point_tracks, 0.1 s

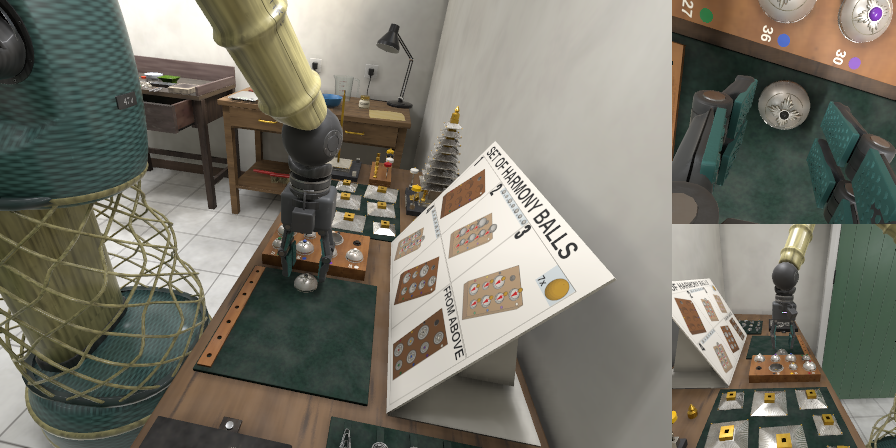R -52 70 595, -8 85 52, 98 15 -9, 50. Camera 429, 8 -85 -52
0: (308.3, 203.1, 0.533)
1: (286.7, 259.2, 0.598)
2: (324.9, 265.4, 0.591)

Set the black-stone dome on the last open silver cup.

0: (308.2, 208.2, 0.538)
1: (286.8, 263.2, 0.603)
2: (324.7, 269.4, 0.597)
